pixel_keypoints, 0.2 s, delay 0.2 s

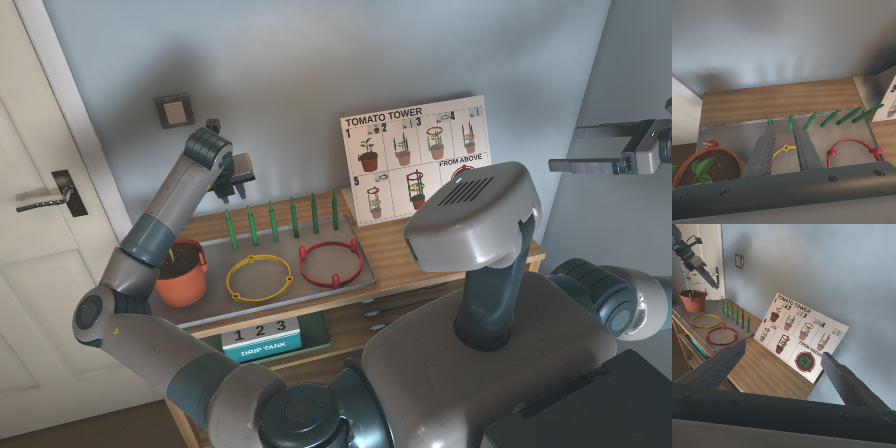R 478 -155 1006, -67 -8 74, 64 -56 52, 128. L -241 -68 1158, -2 26 97, 96 -26 9, 29. Base. Camera 881, -5 -77 -63

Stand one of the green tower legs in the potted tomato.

R796383500716413500744361500 L391441536401466532380475524 B500500500
